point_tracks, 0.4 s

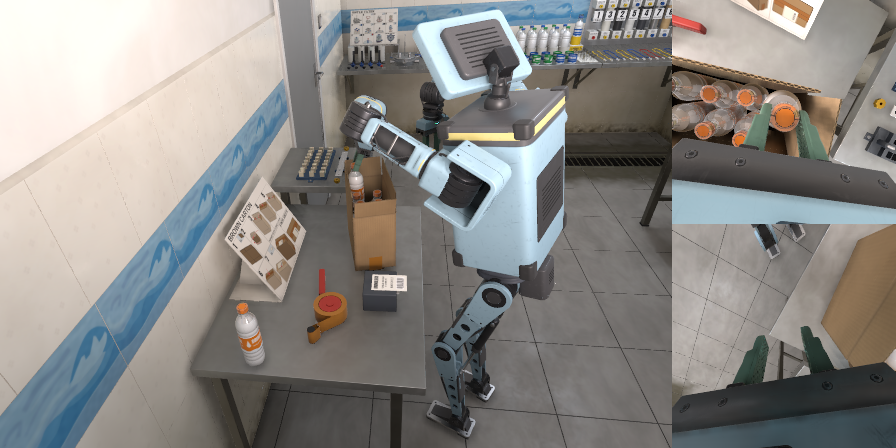R 350 -274 1588, 9 84 54, -83 36 -43, 42. L 74 -219 1628, -28 82 50, -8 -54 84, 31. Base. Camera 1044, -7 -83 -56
0: (431.4, 117.0, 1.524)
1: (436.4, 146.2, 1.602)
2: (424.0, 151.0, 1.575)
10: (364.7, 135.5, 1.567)
11: (353.9, 161.9, 1.649)
12: (355.4, 167.7, 1.606)
base: (0.000, 0.000, 0.000)

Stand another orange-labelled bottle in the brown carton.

0: (431.6, 117.0, 1.523)
1: (436.5, 146.3, 1.601)
2: (424.1, 151.1, 1.575)
10: (365.6, 155.4, 1.610)
11: (355.2, 180.6, 1.689)
12: (356.4, 185.7, 1.653)
